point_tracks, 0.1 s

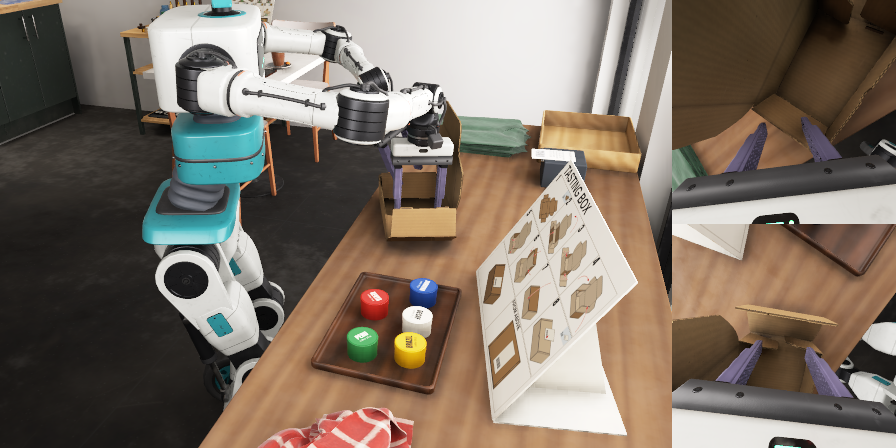R 185 -33 1361, 0 88 47, -100 1 -2, 80. L 187 -134 1552, 38 79 49, -73 58 -37, 64. Base. Camera 685, -1 -88 -47
0: (419.8, 159.5, 1.305)
1: (438.1, 208.4, 1.362)
2: (394.4, 208.9, 1.360)
10: (391.4, 131.8, 1.494)
11: (395.7, 180.5, 1.537)
12: (417.6, 162.9, 1.568)
base: (0.000, 0.000, 0.000)

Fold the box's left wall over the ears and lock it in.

0: (419.1, 163.9, 1.309)
1: (437.1, 212.6, 1.366)
2: (393.4, 212.9, 1.363)
10: (388.3, 134.1, 1.493)
11: (394.8, 181.1, 1.545)
12: (419.1, 162.3, 1.561)
